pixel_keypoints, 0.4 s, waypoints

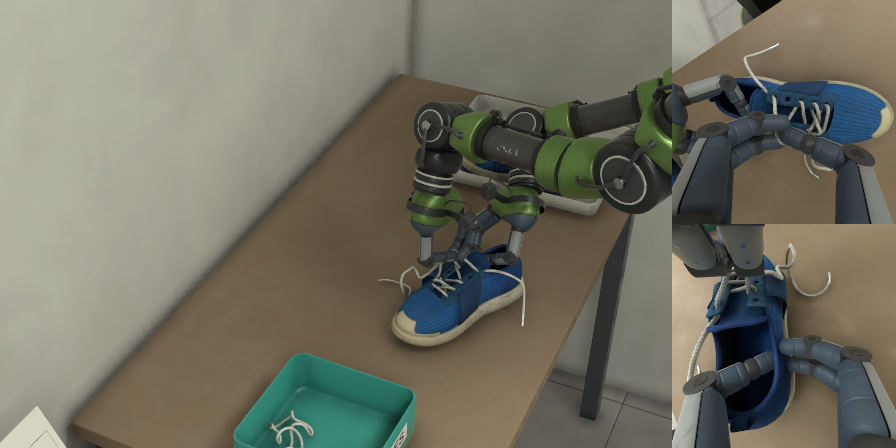R 235 64 1878, -57 81 18, -48 -50 72, 1, tips 0 -11 128, 12 5 129, -12 9 132. L 194 57 1803, 36 73 59, -74 60 -30, 0, tips 0 4 127, 12 -3 129, -12 -5 131. Base. Camera 1213, -1 -81 -59

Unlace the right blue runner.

R682475502643564502637557500t500515490i500491494m500485491 L595468500605566497630534503t500523502i500479502m500479499 B500500500
